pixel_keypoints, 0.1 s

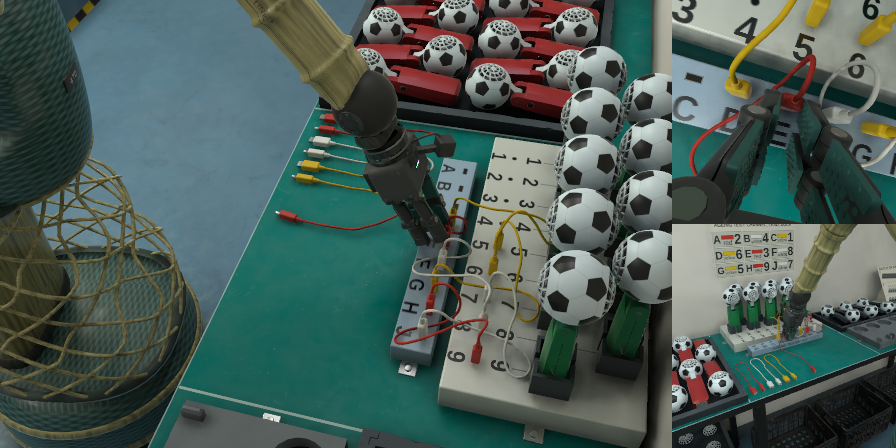R 140 4 1122, 45 70 56, -28 70 -66, 17. Camera 889, -5 -69 -73

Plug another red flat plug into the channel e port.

R563423507595501505592521510
